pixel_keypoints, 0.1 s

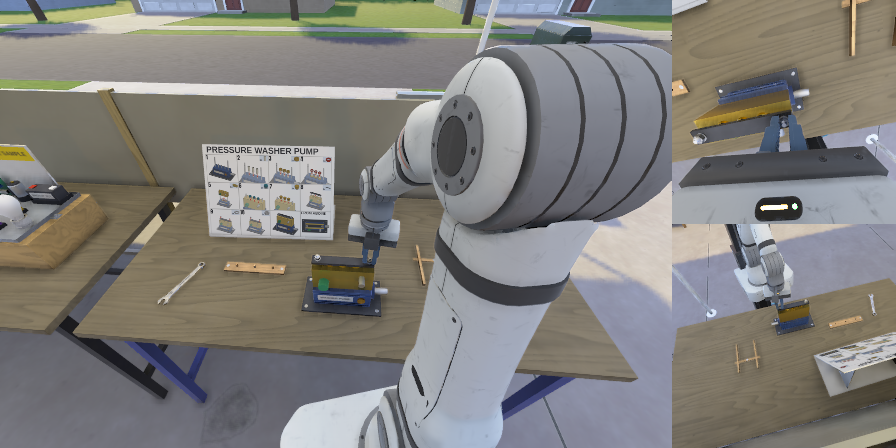R 86 86 680, 0 74 67, 98 15 -15, 12. Base. Camera 703, 0 -74 -67

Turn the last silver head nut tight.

R536496501529546505536552497 B500500500
